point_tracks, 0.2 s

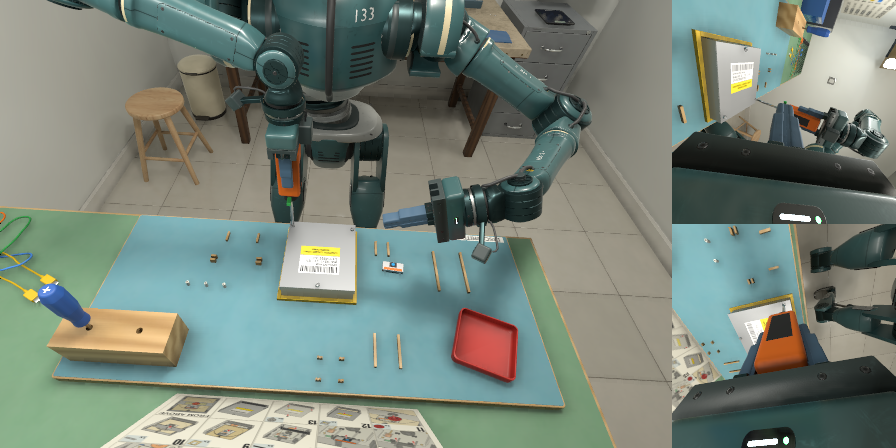R -89 -98 648, -4 65 76, 4 -76 65, 42. L 95 -6 594, -96 17 25, -29 -63 -72, 0. Base. Camera 662, 4 -64 -77
0: (283.6, 115.3, 0.557)
1: (286.0, 182.5, 0.628)
2: (290.2, 161.0, 0.668)
10: (461.2, 207.4, 0.565)
11: (388.2, 215.9, 0.587)
12: (390.2, 223.2, 0.601)
base: (0.000, 0.000, 0.000)

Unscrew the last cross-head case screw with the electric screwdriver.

0: (283.5, 118.5, 0.561)
1: (286.1, 183.0, 0.636)
2: (289.6, 164.9, 0.669)
10: (461.1, 207.8, 0.565)
11: (388.1, 216.2, 0.587)
12: (390.2, 223.6, 0.601)
